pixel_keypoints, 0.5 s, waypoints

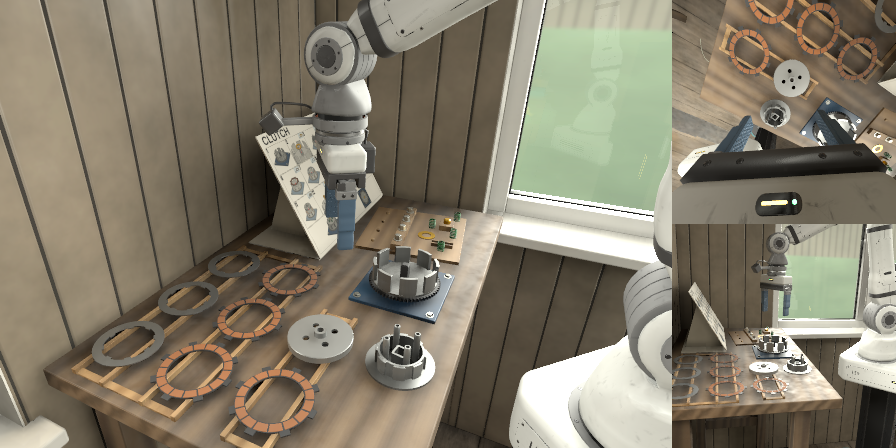R 3 0 621, -1 90 43, -17 -43 89, 92. Base. Camera 507, 1 -90 -44

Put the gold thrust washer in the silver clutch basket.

R546379717544500726540464680 B500500500
